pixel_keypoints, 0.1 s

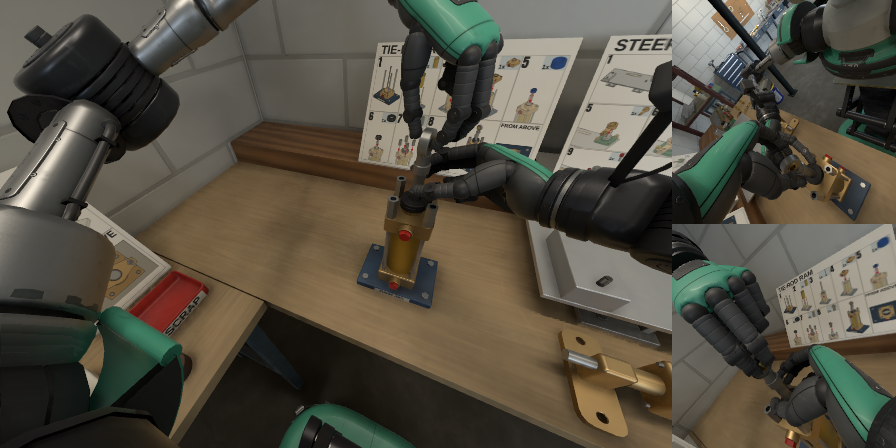R 120 -61 316, -85 10 52, 31 -70 65, 27, tips 15 26 124, 24 68 125, 6 67 125, -10 40 66, -21 39 59. L 113 -111 269, 9 70 71, -63 -52 59, 20, tips 16 -29 124, 24 -65 126, 6 -63 125, -10 -42 56, -22 -42 51. Base. Head 24 36. Camera 1254, -7 -70 -71

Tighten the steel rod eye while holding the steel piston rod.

R694401499583447504585420495t500500500r500499499l500500500 L625135471576347484611360477t500500500i500501500m500498500r500502506l501502505 B500500500
